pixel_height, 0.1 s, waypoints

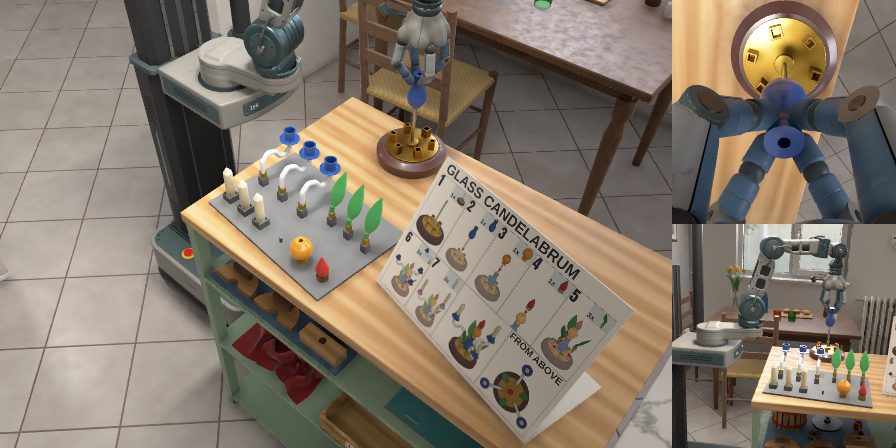R 181 811 1226, 0 100 0, 98 0 21, 18, tips 0 -19 156, 19 0 156, 0 18 157, -18 0 156. Base. Camera 1042, 0 72 69, 100 0 0

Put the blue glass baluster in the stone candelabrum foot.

R417089197500500500485t500520489i467500478m500466477r532499478 B500500500
